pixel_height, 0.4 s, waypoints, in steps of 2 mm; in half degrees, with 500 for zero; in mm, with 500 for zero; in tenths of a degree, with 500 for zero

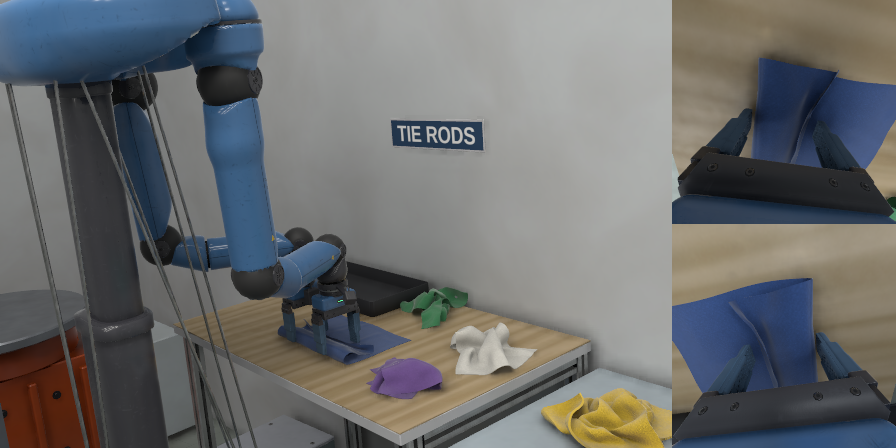R -56 662 1719, 1 100 0, -80 0 -59, 86. L -132 662 1818, 0 100 1, 80 0 60, 86. Base. Camera 1544, -2 22 98, 100 9 0

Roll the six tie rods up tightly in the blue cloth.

R338344438 L307332438 B500500500
